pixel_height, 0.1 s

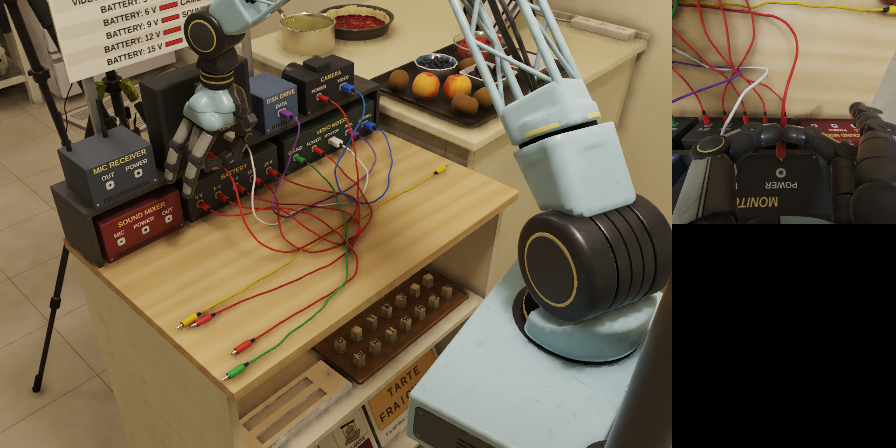R -233 668 1123, -9 100 3, -72 -4 -70, 0, tips 0 -13 158, 30 94 177, 0 7 160, -30 94 177. Camera 832, 0 59 81, 100 0 0

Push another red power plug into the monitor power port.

R219164164500501500500t500504498i500500500m500493496r500500500
